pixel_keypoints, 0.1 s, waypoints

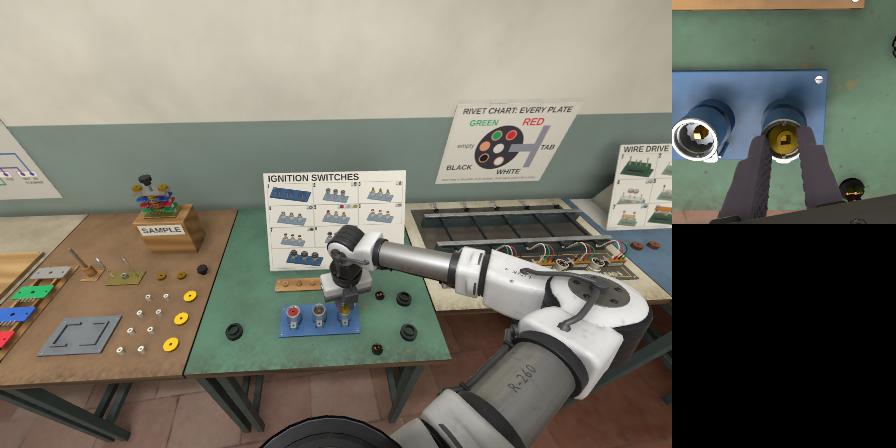R 23 208 700, 0 74 67, 96 -18 20, 21. Base. Camera 685, 0 -75 -66

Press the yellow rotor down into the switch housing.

R503578494 B500500500
